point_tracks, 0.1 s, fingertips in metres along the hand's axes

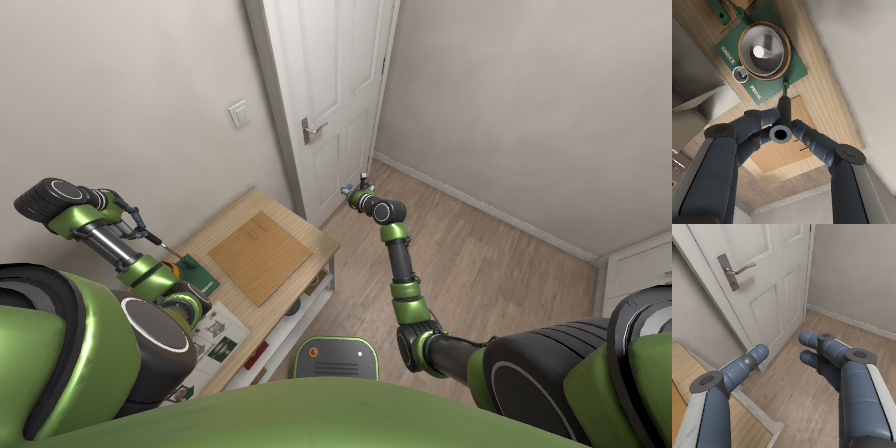R 79 -139 828, -1 -48 88, 100 -2 0, 33, tips 0 -26 145, 12 24 147, -12 25 146. L -609 17 696, 2 55 84, -27 -80 53, 11, tips 0 14 145, 12 -13 146, -12 -15 147. Base. Head 2 58. Camera 929, 0 -53 -85
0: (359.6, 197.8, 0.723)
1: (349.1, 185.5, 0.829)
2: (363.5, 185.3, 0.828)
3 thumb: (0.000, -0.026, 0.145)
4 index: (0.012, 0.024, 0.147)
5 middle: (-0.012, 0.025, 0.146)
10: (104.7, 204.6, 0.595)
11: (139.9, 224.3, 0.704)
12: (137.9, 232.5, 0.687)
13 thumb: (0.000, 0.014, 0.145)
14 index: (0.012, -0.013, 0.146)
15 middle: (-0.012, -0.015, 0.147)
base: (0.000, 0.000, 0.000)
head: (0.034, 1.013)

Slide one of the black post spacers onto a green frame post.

0: (359.6, 197.9, 0.723)
1: (349.1, 185.5, 0.828)
2: (363.5, 185.3, 0.828)
4 index: (0.012, 0.025, 0.146)
10: (108.7, 206.8, 0.606)
11: (142.4, 227.7, 0.712)
12: (141.1, 232.9, 0.701)
13 thumb: (0.000, 0.005, 0.142)
14 index: (0.012, -0.007, 0.144)
15 middle: (-0.012, -0.006, 0.144)
